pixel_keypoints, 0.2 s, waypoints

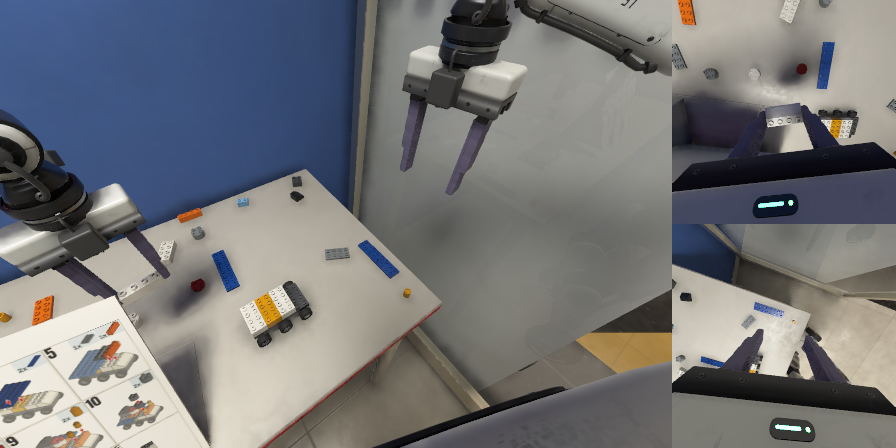R 153 -83 430, 0 68 73, 71 52 -48, 76. L -329 99 437, 0 68 73, 71 -51 47, 63. Base. Head -15 47. Camera 566, 0 -68 -73

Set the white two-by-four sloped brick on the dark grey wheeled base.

R616311500569406500619443500 L255517502327567496280606507 B500500446 E500500
